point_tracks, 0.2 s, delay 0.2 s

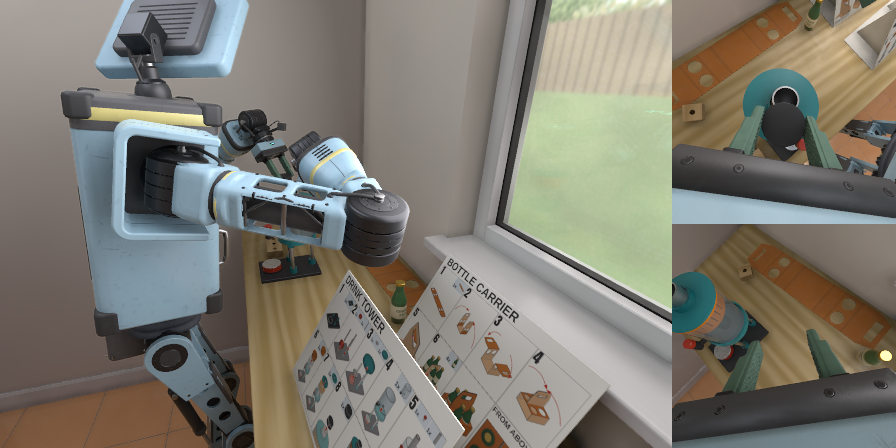R -13 -65 944, 22 46 86, 94 13 -31, 54. L -170 -159 1135, 50 87 2, -57 34 -75, 47. Base. Camera 641, -1 -92 -40
0: (318.5, 173.9, 0.841)
1: (317.7, 197.9, 0.956)
2: (342.9, 200.8, 0.933)
10: (265.1, 143.1, 1.133)
11: (276.3, 177.3, 1.110)
12: (290.1, 172.5, 1.160)
base: (0.000, 0.000, 0.000)

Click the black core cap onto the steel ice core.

0: (318.7, 174.0, 0.841)
1: (317.9, 198.0, 0.956)
2: (343.0, 201.0, 0.933)
10: (273.1, 146.9, 1.117)
11: (285.9, 181.1, 1.098)
12: (297.5, 176.8, 1.141)
